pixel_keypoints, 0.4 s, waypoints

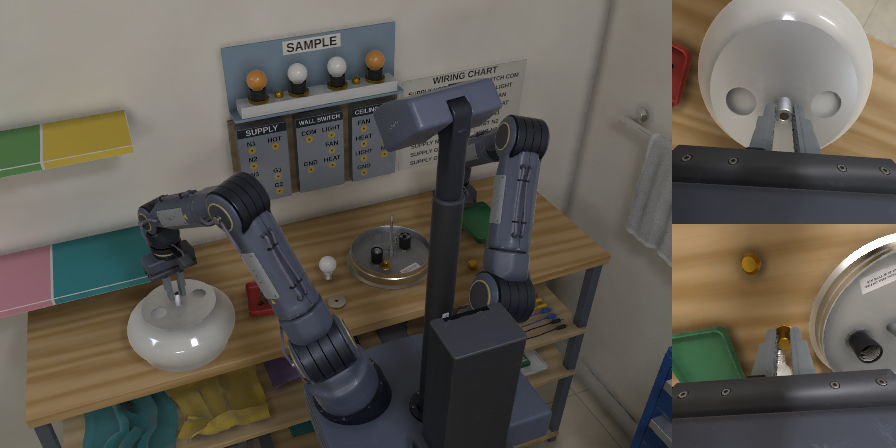R 320 8 1825, 3 81 58, -96 19 -22, 13. L -376 161 1553, 3 81 58, -81 36 -46, 17. Base. Camera 2042, -3 -81 -58

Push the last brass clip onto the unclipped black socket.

R571442520573494519566497519 L332540500334604501347597499 B500500500
